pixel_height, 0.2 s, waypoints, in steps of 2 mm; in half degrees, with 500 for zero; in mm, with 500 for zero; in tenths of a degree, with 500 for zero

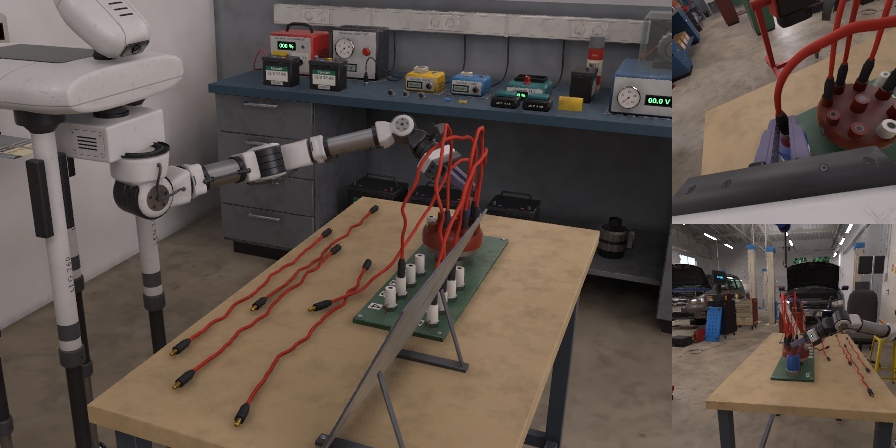R 323 593 1835, 67 50 -55, -64 1 -77, 14. Base. Camera 1566, 0 35 94, 100 0 0

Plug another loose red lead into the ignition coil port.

R466191480500500501486 B500500500
